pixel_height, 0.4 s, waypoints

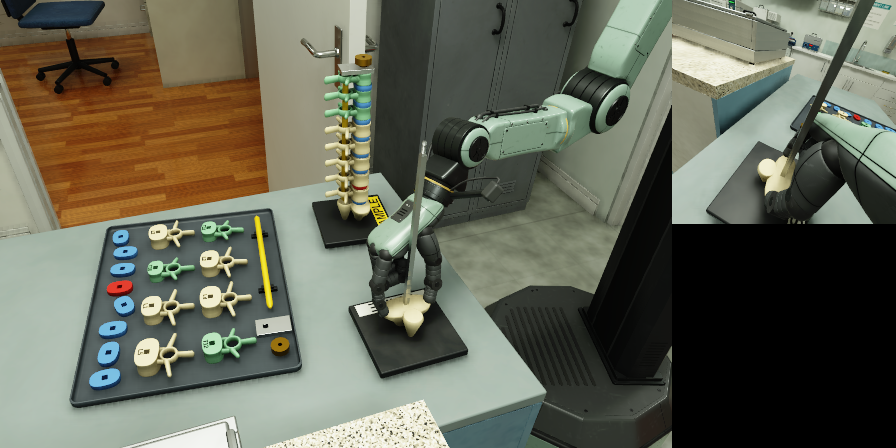R 116 614 613, 12 94 -32, -93 0 -36, 39, tips 20 18 148, 20 100 150, 8 53 85, -14 49 75. Base. Camera 686, 0 60 80, 100 0 0

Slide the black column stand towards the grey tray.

R400303069500484499490t500507500i500497500m500500500r500500501
